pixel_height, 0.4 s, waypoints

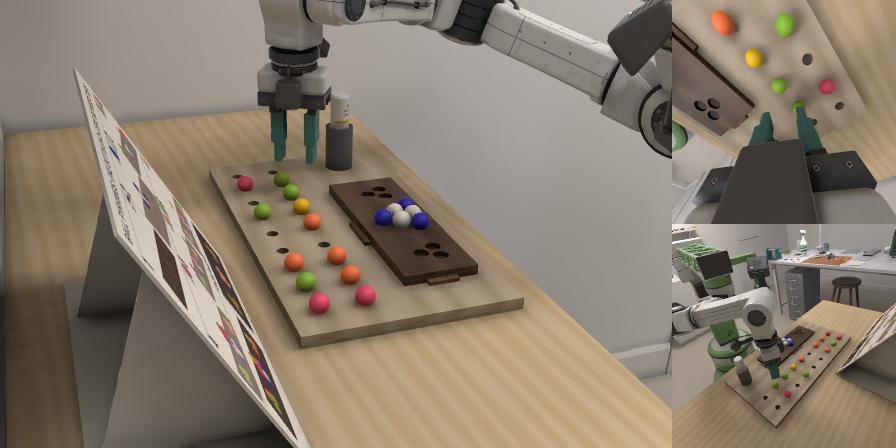R -52 458 1168, 1 100 0, -98 1 19, 35. Camera 532, 1 44 90, 100 -1 0

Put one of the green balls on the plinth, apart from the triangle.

R280155062500500501500
